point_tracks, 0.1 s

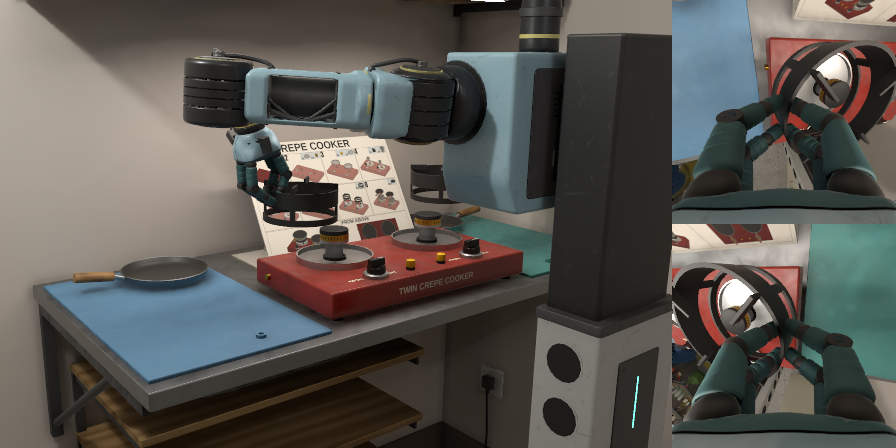R 299 -122 1649, -24 97 6, 78 15 61, 0, tips 18 -5 130, 19 7 130, -19 7 130, -19 -6 131. L -125 -52 1349, 22 90 38, 78 -40 48, 0, tips 18 5 130, 19 -7 130, -19 -7 129, -19 6 130. Base. Camera 464, 1 -97 -23
0: (477.7, 119.2, 1.642)
1: (461.7, 169.3, 1.643)
2: (467.5, 171.0, 1.655)
3: (0.018, -0.005, 0.130)
4: (0.019, 0.007, 0.130)
5: (-0.019, 0.007, 0.130)
6: (-0.019, -0.006, 0.131)
10: (251.7, 135.4, 1.303)
11: (273.0, 193.5, 1.353)
12: (264.3, 197.5, 1.344)
13: (0.018, 0.005, 0.130)
14: (0.019, -0.007, 0.130)
15: (-0.019, -0.007, 0.129)
16: (-0.019, 0.006, 0.130)
base: (0.000, 0.000, 0.000)

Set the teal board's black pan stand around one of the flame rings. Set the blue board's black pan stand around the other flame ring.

0: (467.5, 121.9, 1.597)
1: (450.6, 173.2, 1.597)
2: (456.6, 175.1, 1.609)
3: (0.019, 0.028, 0.105)
4: (0.019, -0.035, 0.089)
5: (-0.019, -0.037, 0.088)
6: (-0.019, 0.038, 0.085)
10: (281.4, 134.9, 1.322)
11: (302.3, 191.8, 1.373)
12: (293.7, 196.0, 1.363)
13: (0.019, -0.028, 0.104)
14: (0.019, 0.036, 0.088)
15: (-0.019, 0.035, 0.090)
16: (-0.019, -0.037, 0.088)
base: (0.000, 0.000, -0.001)
